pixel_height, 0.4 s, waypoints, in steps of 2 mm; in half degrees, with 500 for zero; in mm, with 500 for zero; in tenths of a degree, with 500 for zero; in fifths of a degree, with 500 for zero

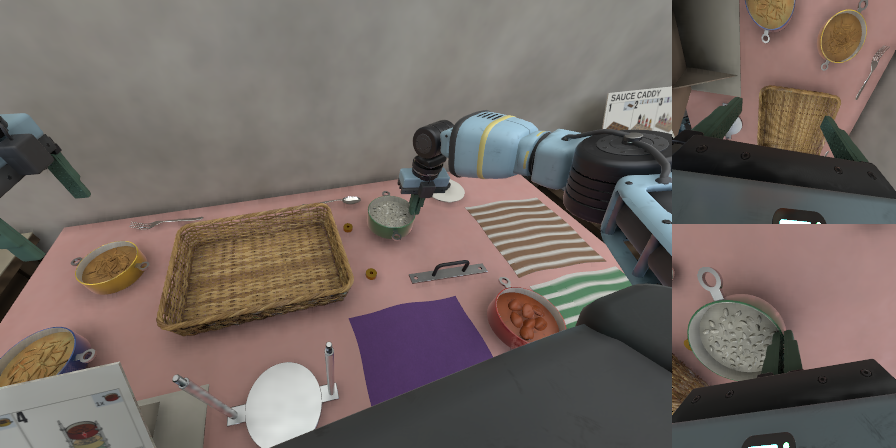R 216 495 536, 0 100 0, 100 0 5, 3. L -386 255 260, -1 100 0, -15 0 99, 110. Base. Head -18 46. Camera 1367, 0 72 70, 100 0 0

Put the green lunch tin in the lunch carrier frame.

R409184501500469501497 L055217556 B500500500
